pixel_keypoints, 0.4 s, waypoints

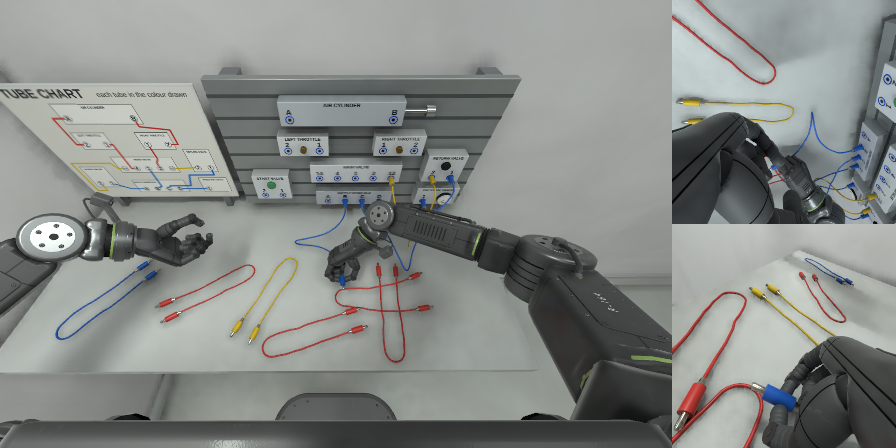R 14 145 640, 1 88 47, -100 1 -1, 2, tips 15 28 90, 16 48 91, 5 37 56, -8 34 51, -17 33 46. L -245 9 493, 88 -39 27, -7 -66 -75, 15, tips 14 -21 91, 14 -59 92, 5 -37 62, -9 -34 55, -18 -33 50. Base. Head 0 52. Camera 614, 0 -62 -78

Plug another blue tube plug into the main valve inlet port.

R506519501508583494501582495t500507497i501493498m500500498r500500498l500500498 L307544500368494495378515504t500500500i500500500m500500500r500500499l500500500 B500500500 E500499
